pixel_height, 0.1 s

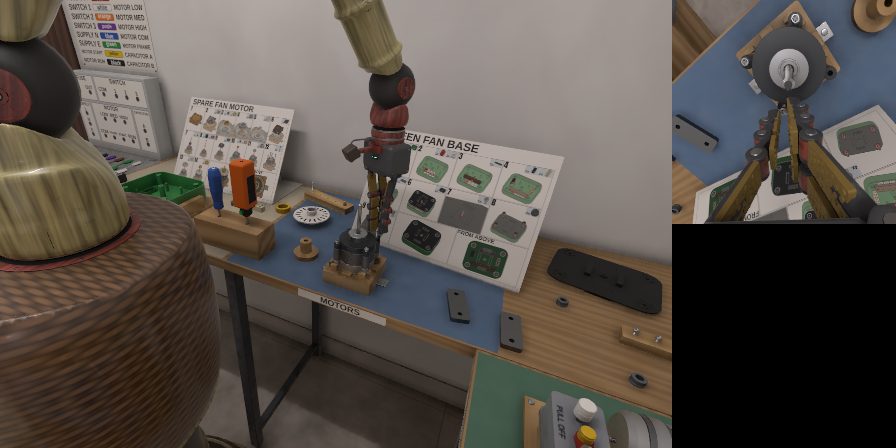R 106 361 662, 1 100 -2, -49 3 87, 8. Base. Camera 484, 1 48 88, 100 -3 0

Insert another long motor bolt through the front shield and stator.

R379225118500500500498
